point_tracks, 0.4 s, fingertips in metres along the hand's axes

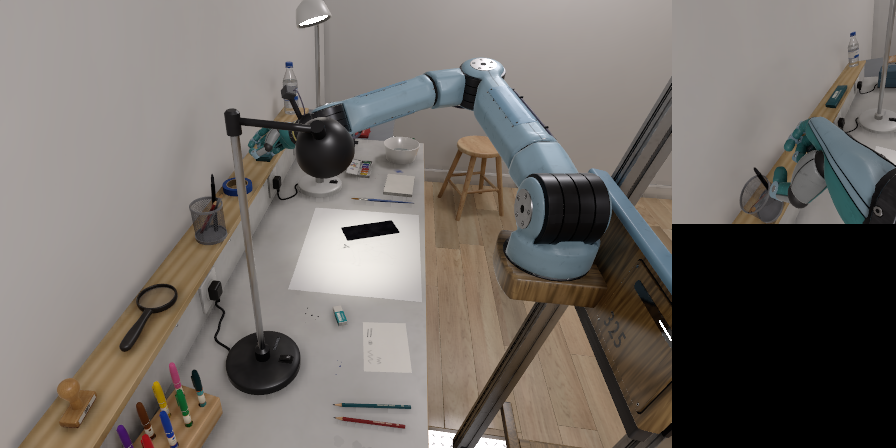R -214 -179 1101, -83 55 14, -21 -52 83, 15, tips 17 26 106, 17 68 108, 6 43 74, -10 41 66, -22 39 60. Camera 808, 0 -84 -55
0: (287.6, 122.0, 1.084)
1: (248.3, 153.1, 1.087)
2: (247.6, 147.6, 1.115)
3 thumb: (0.017, 0.026, 0.106)
4 index: (0.017, 0.068, 0.108)
5 middle: (0.006, 0.043, 0.074)
6 ring: (-0.010, 0.041, 0.066)
7 little: (-0.022, 0.039, 0.060)

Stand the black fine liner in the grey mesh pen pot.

done
